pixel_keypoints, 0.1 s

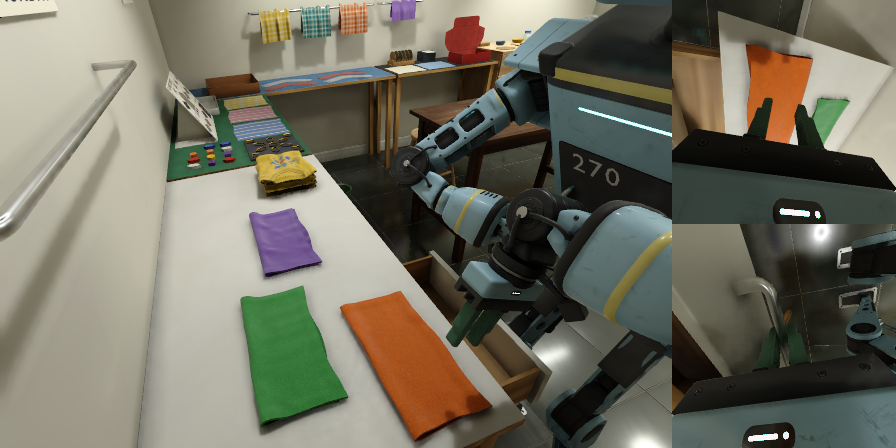R 362 214 819, -20 85 48, 92 0 39, 12. L 196 171 524, -35 85 40, -88 -14 -46, 33. Base. Camera 1349, -5 -82 -56

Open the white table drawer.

R675573502649633504658631500 L670573500 B500500500
